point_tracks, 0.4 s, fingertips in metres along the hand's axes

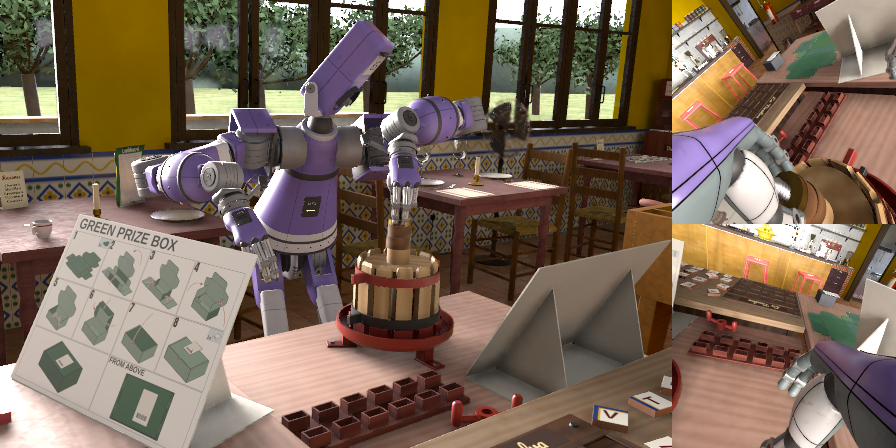R -143 96 1400, 26 92 28, 32 19 -93, 58, tips 15 10 125, 24 83 126, 6 83 125, -10 40 66. L 137 -15 1508, -4 98 22, -10 -22 97, 41, tips 15 -16 124, 24 -70 125, 6 -74 125, -10 -43 56. Base. Camera 616, 3 -98 -22
0: (248.5, 215.8, 1.366)
1: (261.5, 265.1, 1.436)
2: (270.2, 274.8, 1.364)
3 thumb: (0.015, 0.010, 0.125)
4 index: (0.024, 0.083, 0.126)
5 middle: (0.006, 0.083, 0.125)
6 ring: (-0.010, 0.040, 0.066)
10: (399.6, 162.2, 1.482)
11: (394.1, 213.2, 1.537)
12: (399.1, 219.0, 1.478)
13 thumb: (0.015, -0.016, 0.124)
14 index: (0.024, -0.070, 0.125)
15 middle: (0.006, -0.074, 0.125)
16 ring: (-0.010, -0.043, 0.056)
base: (0.000, 0.000, 0.000)

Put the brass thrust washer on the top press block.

0: (290.1, 237.7, 1.370)
1: (294.9, 291.8, 1.421)
2: (301.6, 299.0, 1.352)
3 thumb: (0.015, 0.014, 0.124)
4 index: (0.023, 0.080, 0.126)
5 middle: (0.006, 0.080, 0.125)
6 ring: (-0.010, 0.040, 0.067)
10: (400.5, 147.0, 1.474)
11: (394.2, 198.1, 1.538)
12: (400.6, 204.7, 1.464)
13 thumb: (0.015, -0.008, 0.124)
14 index: (0.024, -0.083, 0.125)
15 middle: (0.007, -0.083, 0.125)
16 ring: (-0.010, -0.042, 0.060)
